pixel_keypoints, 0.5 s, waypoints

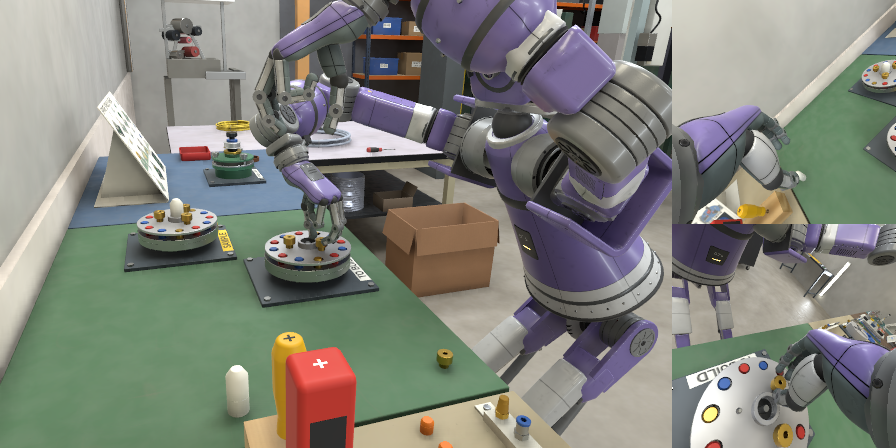R -27 21 937, -2 94 34, 78 23 -58, 22, tips 14 28 123, 25 66 125, 6 63 124, -10 43 56. L -38 -122 608, -2 94 34, 99 -2 10, 44, tips 15 -17 124, 24 -77 126, 6 -76 125, -10 -40 66. Base. Camera 436, 2 -94 -34

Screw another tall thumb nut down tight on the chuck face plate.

R486422500473517478497513523t500497500i500502500m501505501r500497509 L468188500496348500440348500t500500500m500500500r500500500 B500500500
